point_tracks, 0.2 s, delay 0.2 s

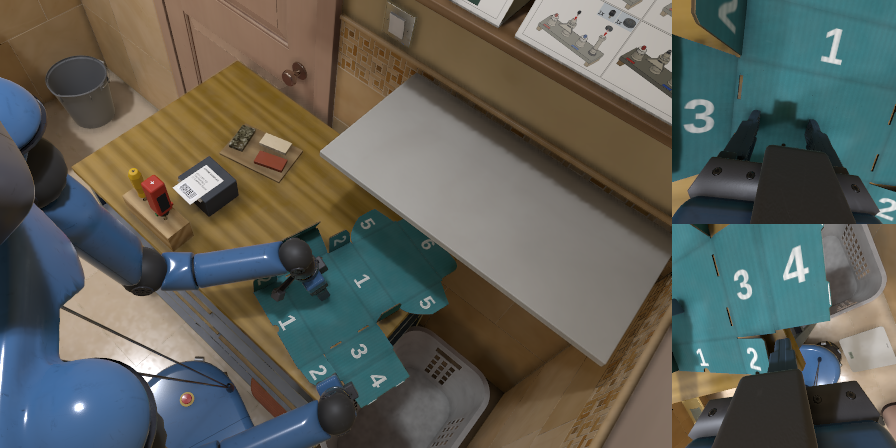R 2 385 1197, 1 13 99, 48 87 -12, 0. L -50 156 1340, 18 38 91, 53 74 -42, 66. Base. Camera 1241, 7 -52 -85
0: (335.3, 400.8, 1.078)
1: (333.9, 385.8, 1.199)
2: (338.0, 393.6, 1.196)
10: (305.1, 269.1, 1.231)
11: (324.4, 296.4, 1.322)
12: (307.4, 270.3, 1.358)
base: (0.000, 0.000, 0.000)

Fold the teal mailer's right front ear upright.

0: (333.1, 395.2, 1.083)
1: (330.4, 377.9, 1.203)
2: (334.4, 385.8, 1.202)
10: (305.0, 270.8, 1.242)
11: (323.9, 298.1, 1.333)
12: (307.0, 272.2, 1.369)
